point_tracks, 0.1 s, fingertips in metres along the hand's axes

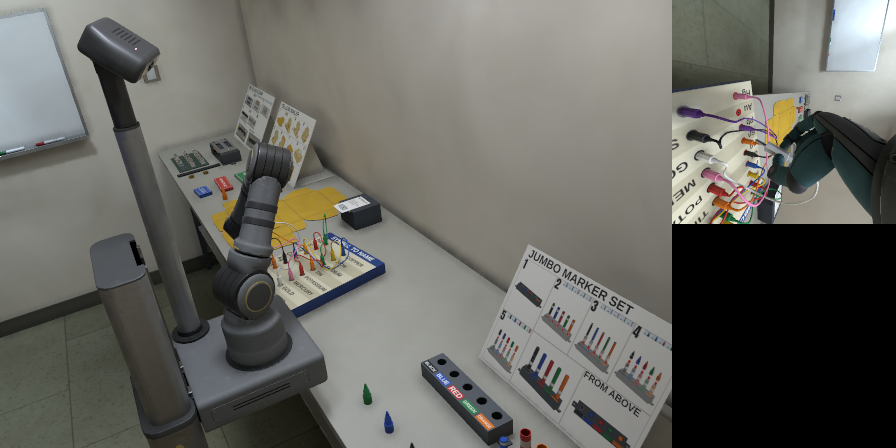R -219 67 1723, 57 39 72, -69 -25 68, 2, tips 16 28 91, 16 47 92, 5 38 53. Base. Camera 981, -14 -88 -45
0: (230.4, 230.3, 1.636)
1: (261.6, 247.1, 1.716)
2: (257.0, 245.1, 1.731)
3 thumb: (0.016, 0.028, 0.091)
4 index: (0.016, 0.047, 0.092)
5 middle: (0.005, 0.038, 0.053)
base: (0.000, 0.000, 0.000)

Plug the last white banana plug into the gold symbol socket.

0: (211.2, 233.9, 1.702)
1: (247.8, 245.5, 1.767)
2: (245.0, 243.1, 1.783)
3 thumb: (0.017, 0.043, 0.082)
4 index: (0.018, 0.032, 0.082)
5 middle: (0.005, 0.038, 0.052)
